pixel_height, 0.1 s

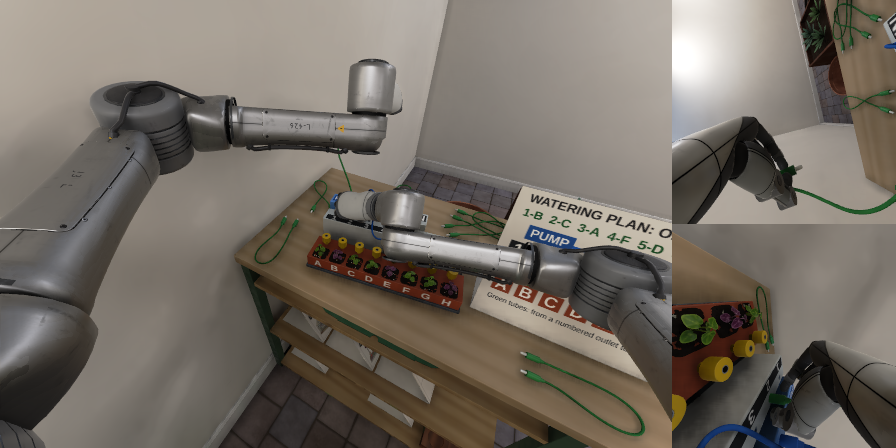R 46 489 586, 11 67 73, -98 -6 19, 14, tips 15 29 133, 17 71 135, 7 47 72, -11 45 65. L 76 256 687, -40 49 77, -89 0 -46, 0, tips 18 -39 122, 19 -60 123, 7 -49 67, -11 -47 60. Base. Head 10 42. Camera 600, 0 67 74, 100 0 0

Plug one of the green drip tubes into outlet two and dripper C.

R351218116500500500501t499500501i500501500m499500505r500499505 L367113343499498505501t500486494i502511494m500500500r500499500 B500500500
